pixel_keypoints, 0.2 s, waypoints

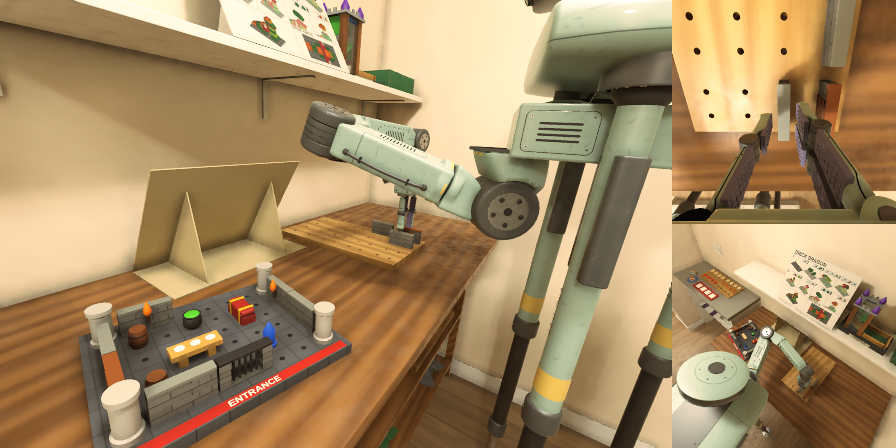R 210 -6 968, -6 96 29, 59 -20 79, 26. Base. Camera 355, 6 -96 -28

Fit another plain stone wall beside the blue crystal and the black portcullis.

R570449506562507506568502506 B500500500
